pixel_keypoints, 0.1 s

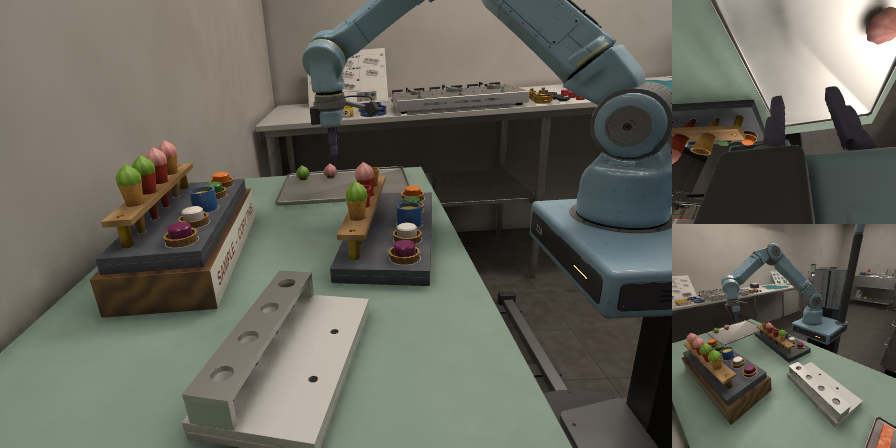R -5 -164 1019, 8 93 36, 6 -37 93, 41. Base. Camera 1186, -8 -93 -37

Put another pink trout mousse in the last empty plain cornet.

R491310549495394549496386546
